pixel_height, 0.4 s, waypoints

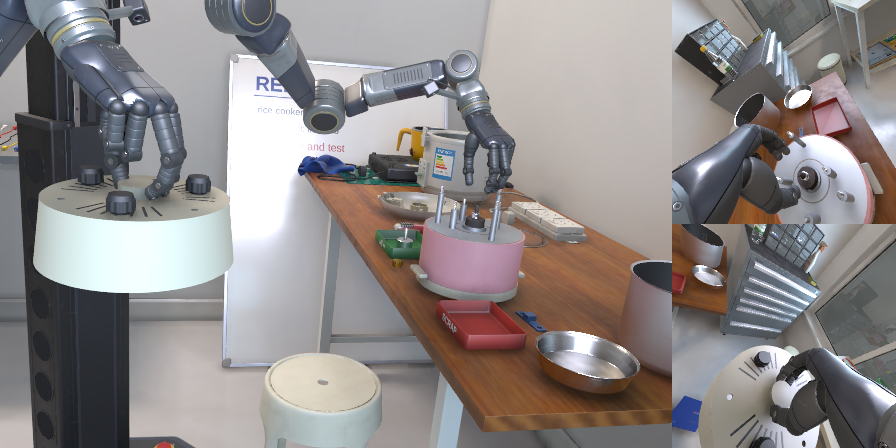R -189 154 632, 0 100 0, 89 0 -45, 32, tips 15 24 124, 24 70 125, 7 71 125, -10 43 56, -22 42 51. L 307 241 1211, 0 100 0, -52 0 86, 45, tips 15 -17 124, 24 -77 125, 6 -76 125, -10 -40 66, -21 -39 60. Base. Camera 460, 2 28 96, 100 -9 0

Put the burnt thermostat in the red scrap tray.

R139179306500500500485t503527491i498487497m499486495r500500500l501499501 L474217146500501500501t500500500i500500500m500500500r500500500l500500500 B500500500
